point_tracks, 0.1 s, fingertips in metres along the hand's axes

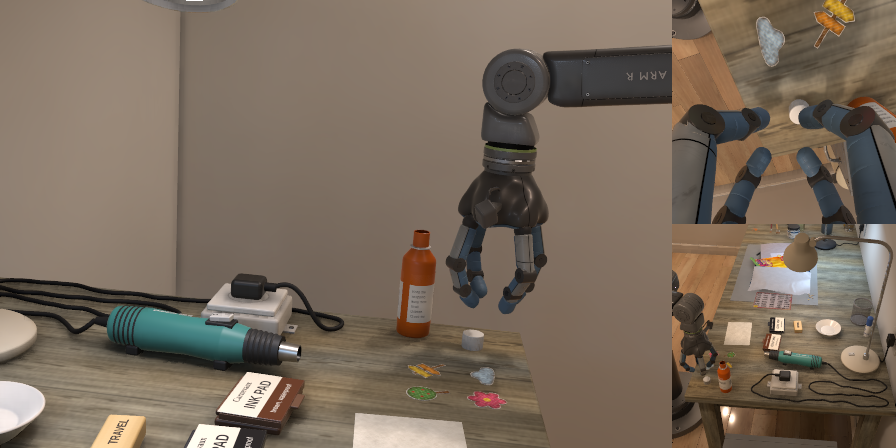R 188 83 941, -6 97 24, -36 -24 90, 39, tips 0 -28 146, 28 0 147, 0 28 147, -28 0 147. Camera 1116, 6 -97 -24
0: (503.9, 194.6, 0.913)
1: (506.3, 301.1, 0.914)
2: (479.2, 285.0, 0.968)
3 thumb: (0.000, -0.028, 0.146)
4 index: (0.028, 0.000, 0.147)
5 middle: (0.000, 0.028, 0.147)
6 ring: (-0.028, 0.000, 0.147)

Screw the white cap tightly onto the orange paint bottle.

0: (501.0, 199.2, 0.918)
1: (503.0, 305.1, 0.919)
2: (476.9, 288.8, 0.974)
3 thumb: (0.000, -0.028, 0.147)
